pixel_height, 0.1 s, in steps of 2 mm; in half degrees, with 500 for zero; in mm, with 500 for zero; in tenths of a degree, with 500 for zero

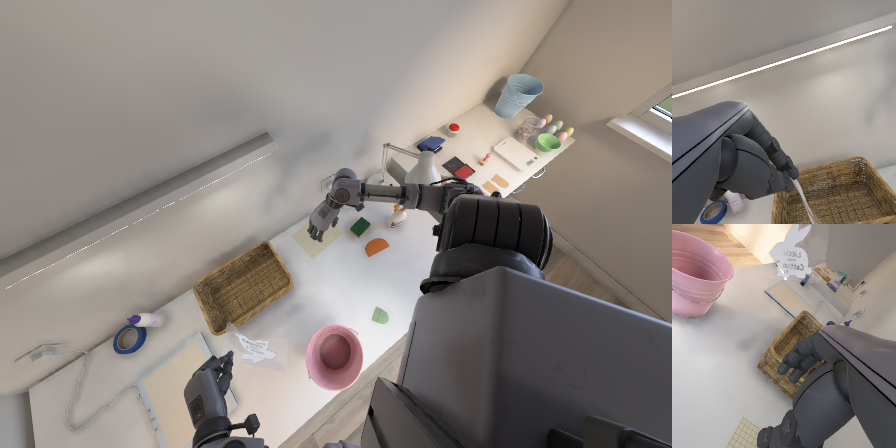R -35 774 329, 0 100 0, -70 0 -71, 60, tips 15 9 125, 24 84 126, 5 84 126, -14 84 122, -35 81 111. L -269 646 -64, -1 85 53, 69 39 -61, 0, tips 10 -41 125, 20 -46 124, 5 -44 65, -12 -42 58, -28 -39 53. Base. Camera 1819, 0 91 42, 100 0 0

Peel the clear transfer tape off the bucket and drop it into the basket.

R325230523500500500501t500500500i500500500m500500500r500500500l499504498 L227356587500500500500t506489497i499507497m500500500r500500500l500500500 B557513455
